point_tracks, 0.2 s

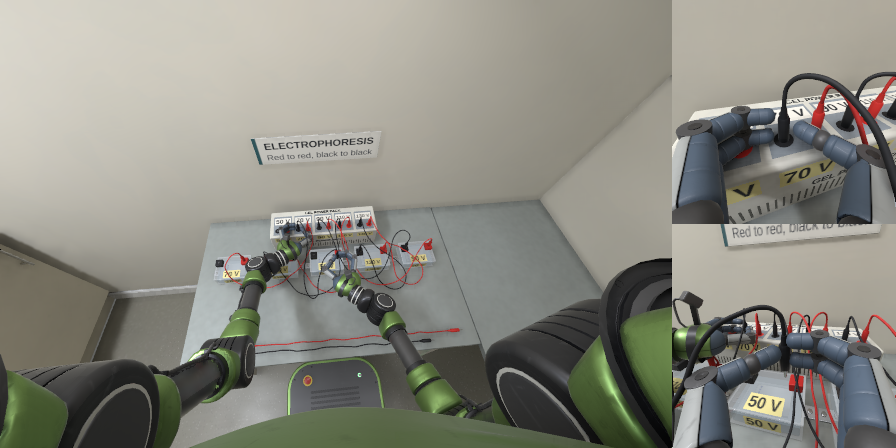R 2 101 873, -30 -80 53, 95 -29 10, 6, tips 0 -11 128, 12 11 131, -12 12 131. L -148 8 993, 20 -74 64, 97 22 -5, 18, tips 0 18 130, 12 -17 131, -12 -17 131. Base. Camera 1777, 0 -55 -84
0: (346.9, 284.1, 0.810)
1: (332.2, 253.3, 0.872)
2: (339.2, 251.1, 0.874)
3: (0.000, -0.011, 0.128)
4: (0.012, 0.011, 0.131)
5: (-0.012, 0.012, 0.131)
10: (287.7, 249.6, 0.917)
11: (302.2, 226.0, 0.992)
12: (293.0, 223.9, 0.994)
13: (0.000, 0.018, 0.130)
14: (0.012, -0.017, 0.131)
15: (-0.012, -0.017, 0.131)
base: (0.000, 0.000, 0.000)

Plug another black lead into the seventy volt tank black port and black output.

0: (346.8, 283.9, 0.811)
1: (332.9, 252.9, 0.873)
2: (338.4, 251.2, 0.875)
3: (0.000, -0.008, 0.126)
4: (0.012, 0.008, 0.129)
5: (-0.012, 0.009, 0.130)
10: (286.3, 251.8, 0.911)
11: (301.1, 227.4, 0.983)
12: (291.9, 225.2, 0.985)
